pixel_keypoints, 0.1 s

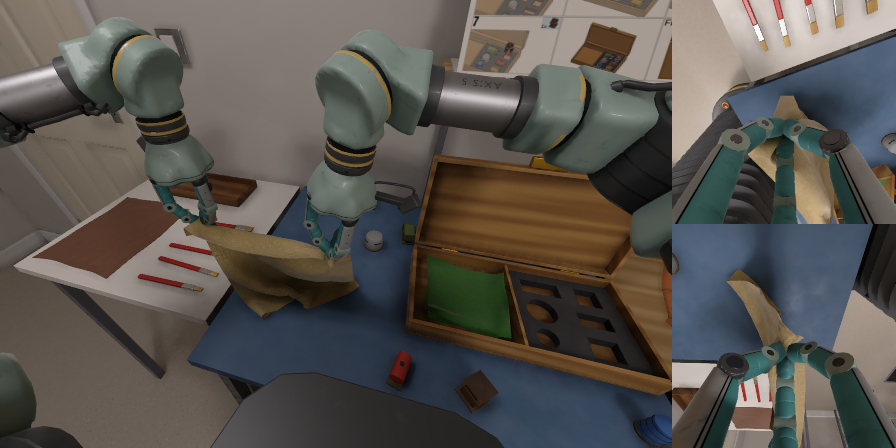R -7 34 430, -14 73 67, -69 42 -60, 0, tips 0 -6 147, 7 7 147, -4 4 147. L -239 -12 480, 0 76 65, 9 -65 76, 0, tips 0 6 148, 6 -3 148, -10 -4 147. Base. Head 15 40. Camera 526, 0 -76 -64

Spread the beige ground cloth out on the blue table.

R507436485503523496487538476t500518489i481486486m520487485 L336395482369480498358500470t500480488i477513483m523513484 B500500500
